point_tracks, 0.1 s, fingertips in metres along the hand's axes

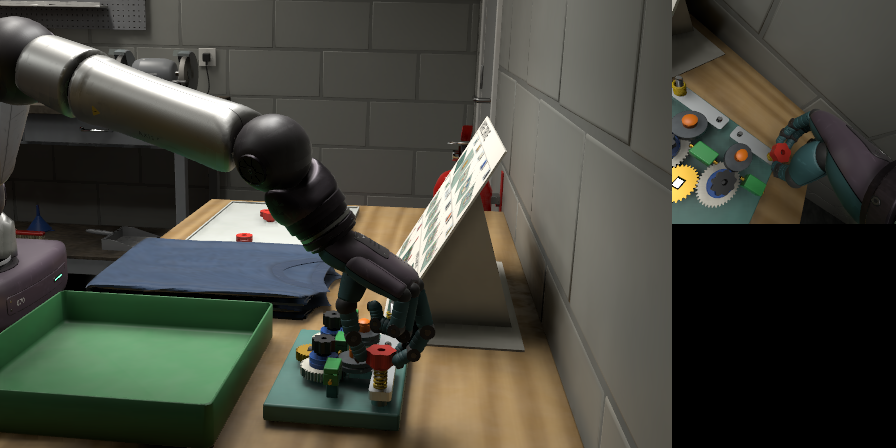R 47 133 850, -3 97 24, 100 4 -5, 24, tips 14 27 124, 24 66 125, 6 66 125, -10 40 63, -21 39 57. Base. Camera 412, 2 -97 -24
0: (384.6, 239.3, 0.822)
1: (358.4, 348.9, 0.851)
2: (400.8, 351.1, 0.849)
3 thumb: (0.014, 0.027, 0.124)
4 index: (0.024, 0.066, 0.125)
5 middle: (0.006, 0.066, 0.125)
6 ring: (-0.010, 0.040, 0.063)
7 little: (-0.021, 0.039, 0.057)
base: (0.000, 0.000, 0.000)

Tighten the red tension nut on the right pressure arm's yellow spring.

0: (384.1, 239.8, 0.823)
1: (367.3, 347.2, 0.859)
2: (392.0, 353.6, 0.844)
3 thumb: (0.016, 0.036, 0.122)
4 index: (0.023, 0.061, 0.124)
5 middle: (0.006, 0.062, 0.124)
6 ring: (-0.010, 0.040, 0.060)
7 little: (-0.020, 0.039, 0.055)
